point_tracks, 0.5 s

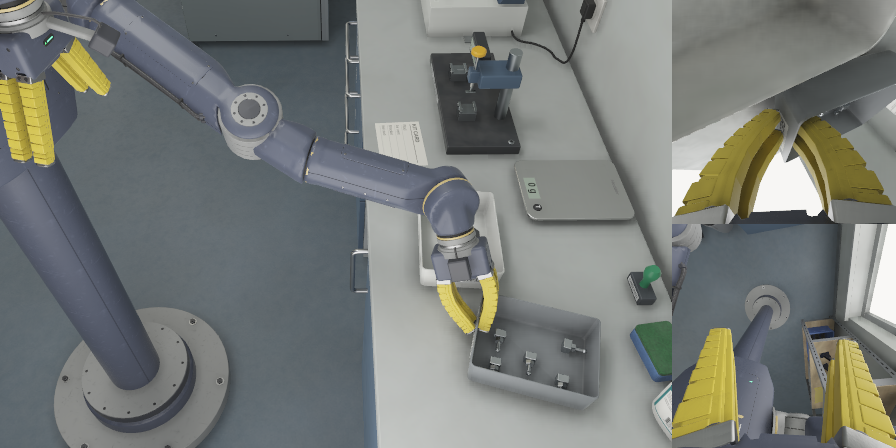R -340 -125 754, 1 64 77, -24 75 -62, 110. L 247 176 1032, 28 92 27, 92 -17 -36, 2. Camera 940, -1 -64 -77
0: (28.5, 41.9, 0.661)
1: (91.9, 92.8, 0.794)
2: (38.6, 159.3, 0.714)
10: (461.7, 262.0, 1.000)
11: (483.6, 323.8, 1.028)
12: (470.7, 325.3, 1.036)

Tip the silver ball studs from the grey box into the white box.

10: (464.3, 248.0, 0.975)
11: (486.1, 311.8, 1.003)
12: (474.3, 313.2, 1.010)
